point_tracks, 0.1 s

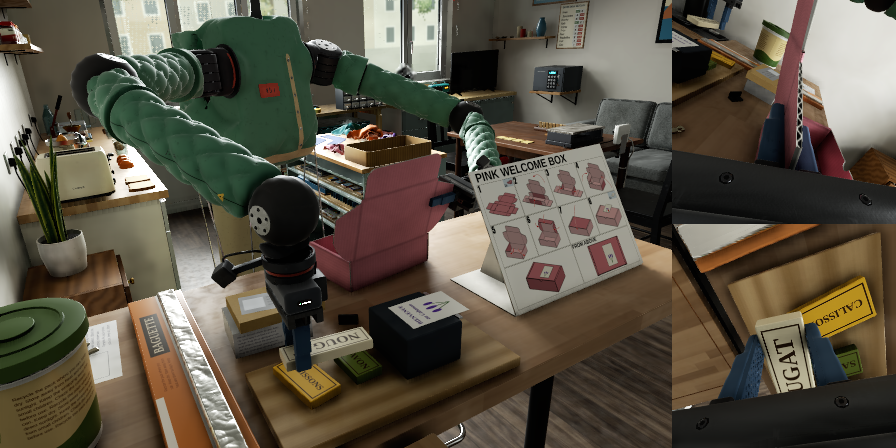R -53 178 662, 5 94 35, -38 -31 87, 39. L 226 -55 1114, -80 25 -54, -59 -48 66, 2. Base. Camera 526, -5 -93 -36
0: (289.4, 273.5, 0.620)
1: (303.4, 362.5, 0.636)
2: (290.5, 339.6, 0.688)
10: (464.8, 188.6, 1.178)
11: (427.8, 197.4, 1.121)
12: (434.7, 201.6, 1.106)
base: (0.000, 0.000, 0.000)

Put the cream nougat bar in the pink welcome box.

0: (284.8, 247.3, 0.671)
1: (294.9, 330.6, 0.687)
2: (290.5, 310.5, 0.740)
10: (464.3, 188.6, 1.179)
11: (427.7, 197.5, 1.121)
12: (433.8, 201.3, 1.107)
